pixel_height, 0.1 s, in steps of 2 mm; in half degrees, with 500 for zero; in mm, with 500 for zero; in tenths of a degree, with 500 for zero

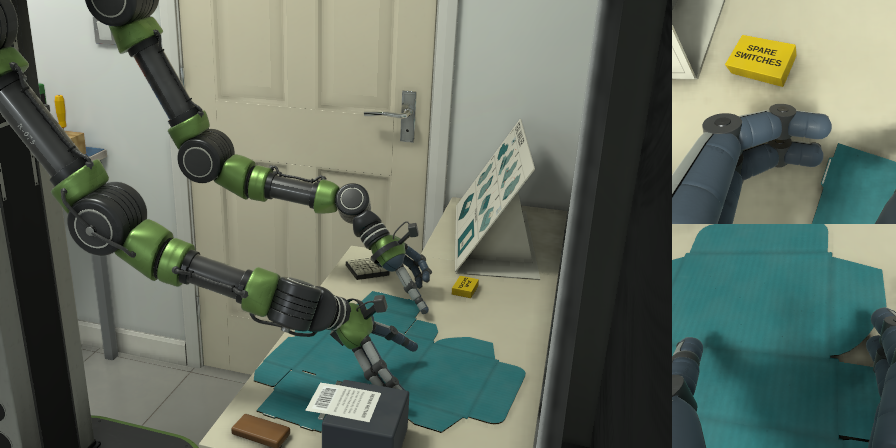R 123 745 1122, 75 64 -19, -28 4 -96, 126, tips 0 -75 146, 12 74 147, -12 74 147. L 209 748 1461, 78 63 5, -11 21 -97, 67, tips 0 104 126, 12 19 119, -12 19 119. Base. Camera 1563, 0 39 92, 100 -1 0

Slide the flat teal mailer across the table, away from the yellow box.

R399375400500500500500 L426286399500500500499t500500501i500501493m500501493 B500500500
